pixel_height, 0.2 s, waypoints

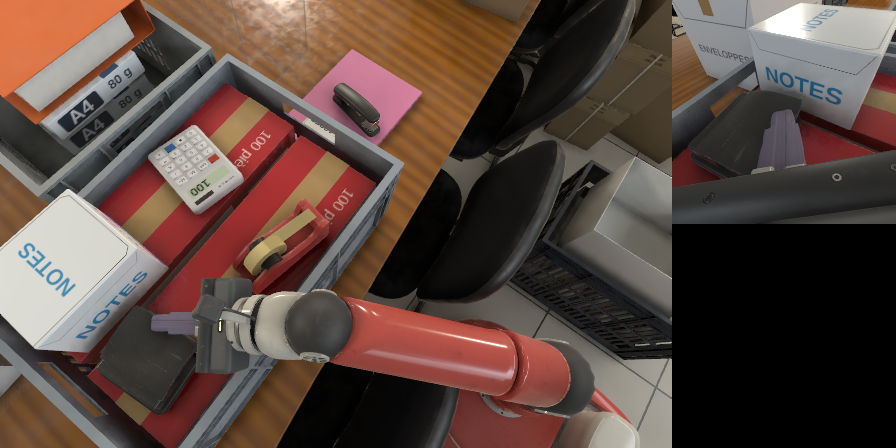R -218 535 57, -94 35 5, -1 -16 99, 0. Camera 808, 2 94 35, 100 -2 0

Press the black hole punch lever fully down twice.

R161323270500500497500
